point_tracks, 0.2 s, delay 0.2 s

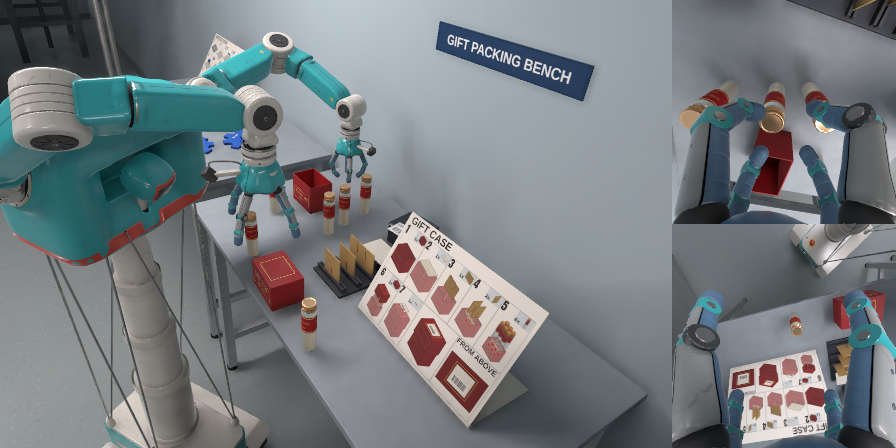R -137 -7 901, -4 83 56, 48 -47 74, 126, tips 0 -73 123, 72 0 123, 0 72 123, -72 0 123. L 38 -157 1509, -3 83 55, 4 55 -83, 53, tips 0 35 123, 31 0 122, 0 -31 122, -31 0 122. Base. Camera 916, 4 -83 -56
0: (258.7, 161.6, 0.834)
1: (237.4, 238.8, 0.847)
2: (283.8, 202.1, 0.955)
3: (0.000, -0.073, 0.123)
4: (0.072, 0.000, 0.123)
5: (0.000, 0.072, 0.123)
6: (-0.072, 0.000, 0.123)
10: (348.8, 137.4, 1.443)
11: (347.7, 178.6, 1.479)
12: (346.3, 167.7, 1.539)
13: (0.000, 0.035, 0.123)
14: (0.031, 0.000, 0.122)
15: (0.000, -0.031, 0.122)
16: (-0.031, 0.000, 0.122)
base: (0.000, 0.000, 0.000)

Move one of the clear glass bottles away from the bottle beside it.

0: (258.7, 161.5, 0.834)
1: (237.3, 238.7, 0.847)
2: (283.8, 202.1, 0.955)
10: (348.9, 140.0, 1.472)
11: (348.6, 180.2, 1.509)
12: (345.9, 169.5, 1.569)
13: (0.000, 0.033, 0.123)
14: (0.032, 0.000, 0.123)
15: (0.000, -0.032, 0.123)
16: (-0.032, 0.000, 0.123)
